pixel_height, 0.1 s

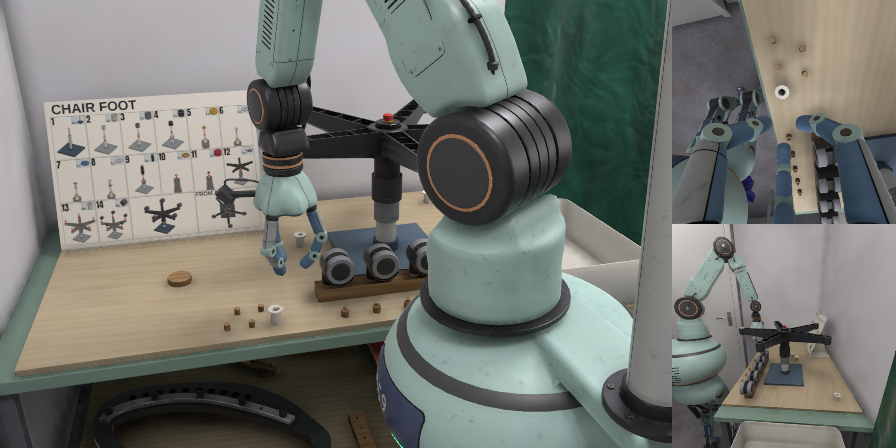R -81 455 899, 1 100 0, 46 -1 89, 33, tips 0 -24 146, 21 12 146, -21 12 146. Base. Camera 581, -1 40 92, 100 2 0

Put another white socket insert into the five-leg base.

R275276099500500501501t500501500i500500500m500500500
